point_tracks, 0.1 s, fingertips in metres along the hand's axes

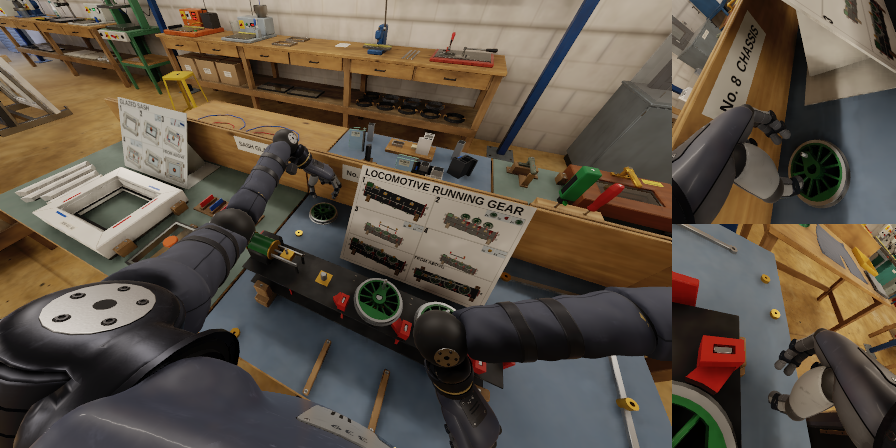R 221 351 414, 0 67 74, 55 62 -56, 28, tips 14 25 124, 24 68 126, 6 68 125, -10 41 66, -21 39 60. L -42 -104 797, 0 67 74, -100 6 -5, 51, tips 15 -14 125, 24 -80 125, 7 -80 125, -10 -40 66, -22 -39 59. Base. Camera 619, 0 -67 -74
0: (486.8, 409.9, 0.325)
1: (443.7, 399.5, 0.427)
2: (465.9, 427.9, 0.400)
3 thumb: (0.014, 0.025, 0.124)
4 index: (0.024, 0.068, 0.126)
5 middle: (0.006, 0.068, 0.125)
6 ring: (-0.010, 0.041, 0.066)
7 little: (-0.021, 0.039, 0.060)
10: (321.6, 164.5, 0.708)
11: (313.2, 194.3, 0.795)
12: (333.1, 193.2, 0.799)
13 thumb: (0.015, -0.014, 0.125)
14 index: (0.024, -0.080, 0.125)
15 middle: (0.007, -0.080, 0.125)
16 ring: (-0.010, -0.040, 0.066)
17 little: (-0.022, -0.039, 0.059)
base: (0.000, 0.000, 0.000)

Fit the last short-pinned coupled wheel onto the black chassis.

0: (486.8, 410.1, 0.324)
1: (443.7, 399.7, 0.427)
2: (465.8, 428.0, 0.400)
3 thumb: (0.015, 0.026, 0.125)
6 ring: (-0.010, 0.040, 0.065)
10: (322.0, 167.5, 0.716)
11: (313.6, 196.6, 0.803)
12: (333.4, 195.5, 0.807)
13 thumb: (0.015, -0.014, 0.124)
15 middle: (0.006, -0.080, 0.125)
17 little: (-0.021, -0.039, 0.059)
